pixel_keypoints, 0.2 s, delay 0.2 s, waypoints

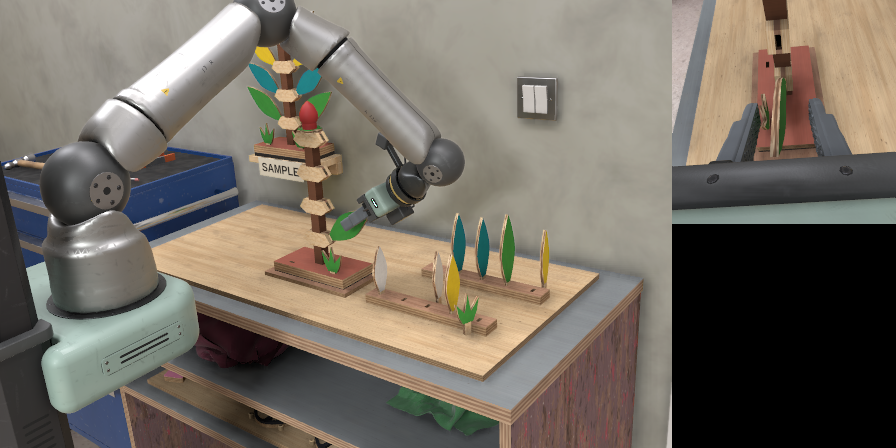R 39 -8 1364, -58 41 71, 65 -30 70, 42. Base. Camera 593, -8 -94 -33

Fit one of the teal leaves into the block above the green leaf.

R582427471527480472549465473 B500500500
